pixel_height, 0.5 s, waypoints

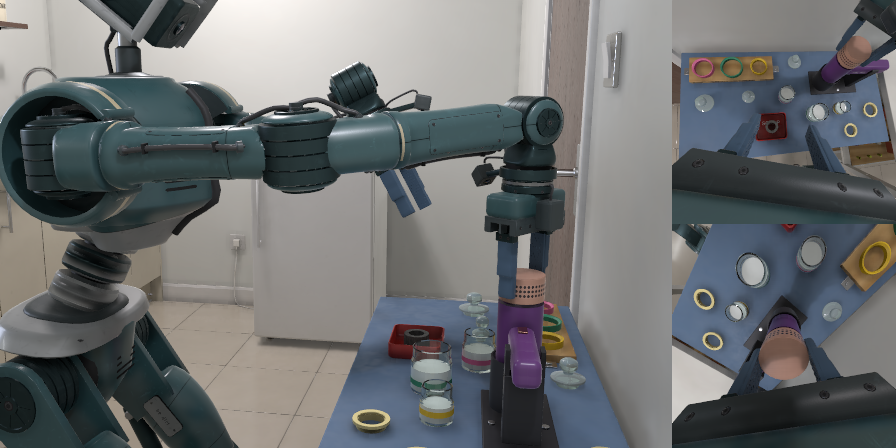R 241 260 903, 0 100 0, 74 0 67, 56. L 122 192 1107, 45 86 -22, -45 1 -89, 63. Base. Camera 435, 0 20 98, 100 0 0

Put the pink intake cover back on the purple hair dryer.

R522284173501618499491 L414203244500500500500 B500500500
